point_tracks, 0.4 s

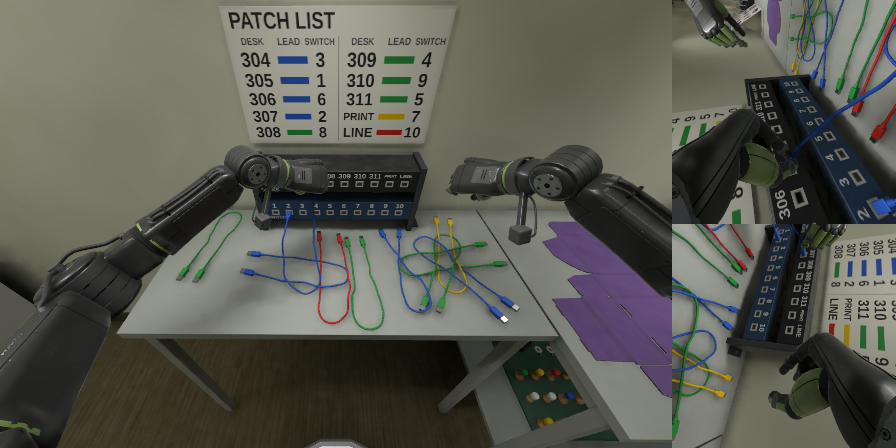R 303 -70 589, 33 12 94, -88 -31 35, 15, tips 15 25 125, 15 67 126, 6 43 74, -10 40 66, -22 39 60. L -55 -93 656, 2 -2 100, -100 -1 2, 0, tips 18 -36 124, 17 -51 125, 6 -44 69, -10 -41 62, -22 -40 55. Base. Head 0 42. Camera 1351, 0 -75 -66
0: (473.2, 178.9, 0.477)
1: (471.6, 195.2, 0.583)
2: (455.8, 191.3, 0.595)
3: (0.015, 0.025, 0.125)
4: (0.015, 0.067, 0.126)
5: (0.006, 0.043, 0.074)
6: (-0.010, 0.040, 0.066)
7: (-0.022, 0.039, 0.060)
10: (308.3, 180.6, 0.536)
11: (310.2, 187.5, 0.656)
12: (317.8, 187.6, 0.656)
13: (0.018, -0.036, 0.124)
14: (0.017, -0.051, 0.125)
15: (0.006, -0.044, 0.069)
16: (-0.010, -0.041, 0.062)
17: (-0.022, -0.040, 0.055)
base: (0.000, 0.000, 0.000)
head: (0.000, 0.726)

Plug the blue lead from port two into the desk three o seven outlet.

0: (472.3, 178.8, 0.480)
1: (470.9, 195.1, 0.586)
2: (455.2, 191.2, 0.599)
3: (0.015, 0.026, 0.125)
4: (0.015, 0.068, 0.126)
5: (0.006, 0.043, 0.075)
6: (-0.010, 0.040, 0.067)
7: (-0.021, 0.039, 0.060)
10: (307.6, 180.6, 0.537)
11: (309.3, 187.1, 0.657)
12: (316.9, 187.1, 0.657)
13: (0.016, -0.040, 0.123)
14: (0.017, -0.051, 0.124)
15: (0.006, -0.044, 0.070)
17: (-0.021, -0.040, 0.057)
